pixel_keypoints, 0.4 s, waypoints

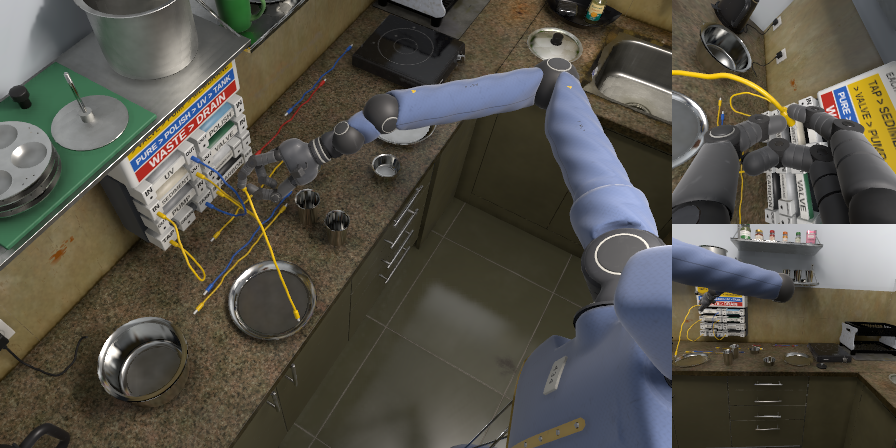R -207 -92 1369, -89 40 24, -46 -81 -36, 0, tips 0 -8 170, 15 13 177, -15 -25 119. Base. Camera 1502, 0 -55 -83

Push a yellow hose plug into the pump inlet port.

R449429504403459484399449482t500515490i500478490m500500500 B500500500
